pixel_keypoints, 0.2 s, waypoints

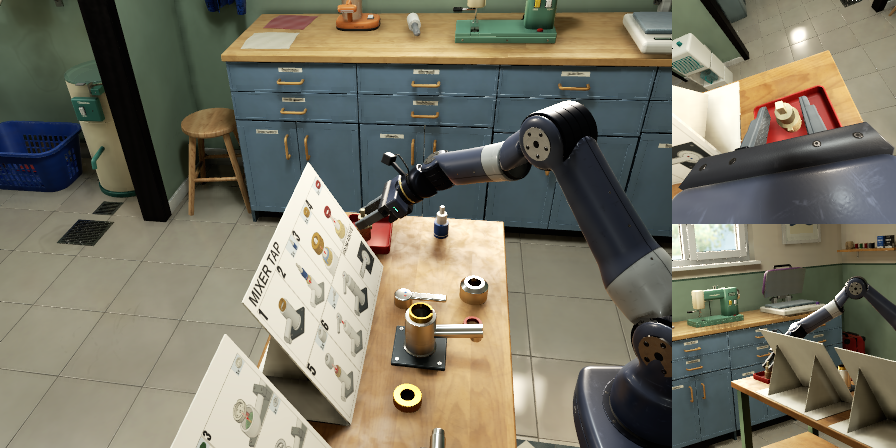R 64 -15 1381, -74 45 50, 20 -57 80, 44. Camera 1649, -6 -82 -58

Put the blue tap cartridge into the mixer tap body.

R567436487524483489527462485
